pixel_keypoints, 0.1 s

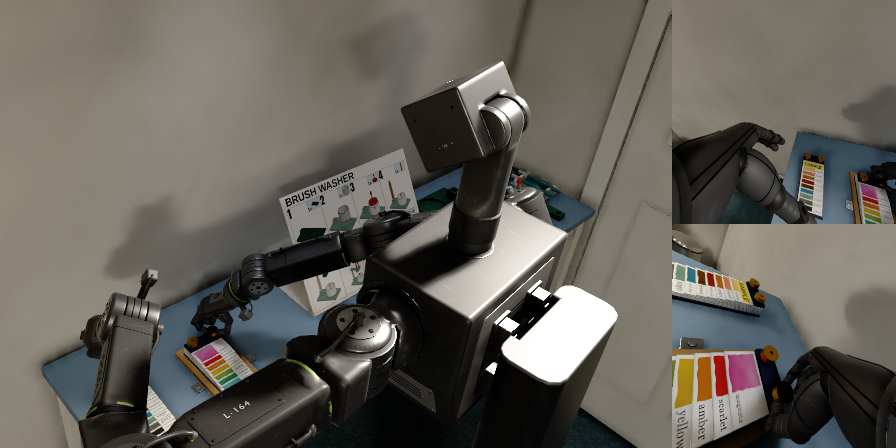R -276 243 1543, -8 81 58, -99 -13 5, 11, tips 15 23 91, 14 55 92, 5 37 59, -8 35 51, -18 34 46. L -341 183 1122, 18 37 91, 98 2 -20, 81, tips 12 11 103, 20 -89 104, 5 -90 106, -8 -34 55, -18 -33 50. Base. Camera 1157, 8 -81 -58

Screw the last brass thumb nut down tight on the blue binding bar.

R375600500384663500368659500t500498499i500503500m500500500r500500499l500500499 L253640500t500499500i500500500m500500500r500500500l500500500 B500500500
